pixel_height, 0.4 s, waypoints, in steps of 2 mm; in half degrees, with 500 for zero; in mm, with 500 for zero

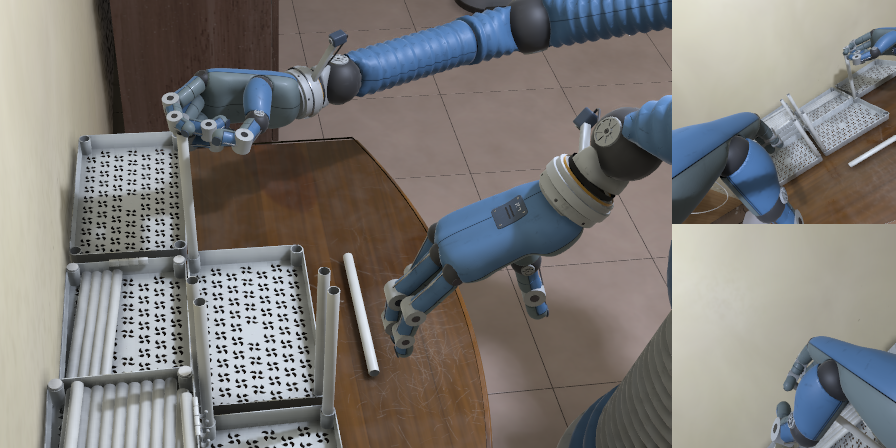R -170 998 1307, -28 0 -96, -96 -9 27, 11, tips 30 49 176, 31 103 179, 11 70 119, -18 65 106. L 206 984 945, 0 100 0, 99 0 15, 154, tips 27 17 196, 37 -167 198, 7 -168 200, -22 -169 194. Camera 1978, 2 67 75, 100 -4 0

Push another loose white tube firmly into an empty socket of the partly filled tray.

R200138489494501487500t500500500i497498499m500500500r500499500 L467310496500500500500
